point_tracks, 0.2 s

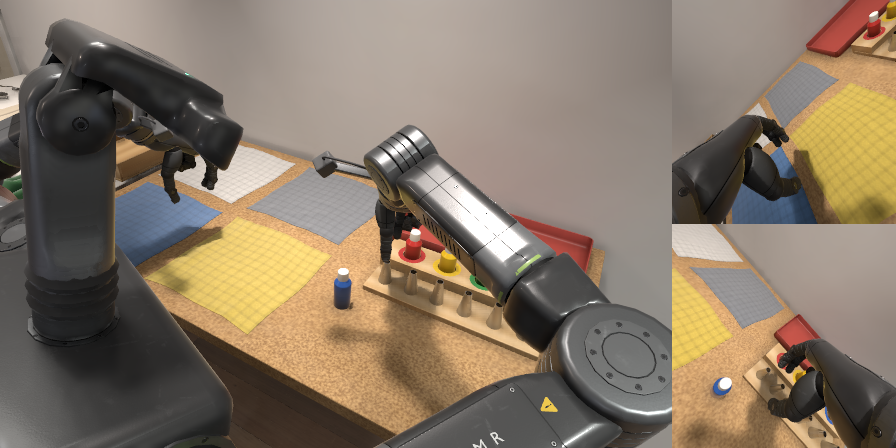R 86 29 756, -2 82 57, 26 -54 80, 48, tips 15 15 125, 24 78 126, 6 78 126, -10 40 66, -22 39 60. L -268 -65 867, -4 83 56, -64 42 -65, 56, tips 15 -12 124, 24 -82 125, 7 -83 125, -10 -40 66, -22 -40 59. Base. Camera 1380, 3 -83 -56
0: (395.5, 175.3, 0.688)
1: (384.8, 253.0, 0.729)
2: (391.7, 229.1, 0.783)
3: (0.015, 0.015, 0.125)
4: (0.024, 0.078, 0.126)
5: (0.006, 0.078, 0.126)
6: (-0.010, 0.040, 0.066)
7: (-0.022, 0.039, 0.060)
10: (181.0, 127.2, 0.799)
11: (173.2, 195.6, 0.842)
12: (207.3, 180.7, 0.892)
13: (0.015, -0.012, 0.124)
14: (0.024, -0.082, 0.125)
15: (0.007, -0.083, 0.125)
16: (-0.010, -0.040, 0.066)
17: (-0.022, -0.040, 0.059)
base: (0.000, 0.000, 0.000)

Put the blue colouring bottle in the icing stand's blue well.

0: (365.6, 179.4, 0.686)
1: (357.1, 257.4, 0.726)
2: (364.5, 232.9, 0.781)
7: (-0.021, 0.039, 0.060)
10: (181.1, 127.1, 0.799)
11: (173.2, 195.7, 0.842)
12: (207.5, 180.6, 0.892)
13: (0.015, -0.011, 0.124)
17: (-0.021, -0.040, 0.058)
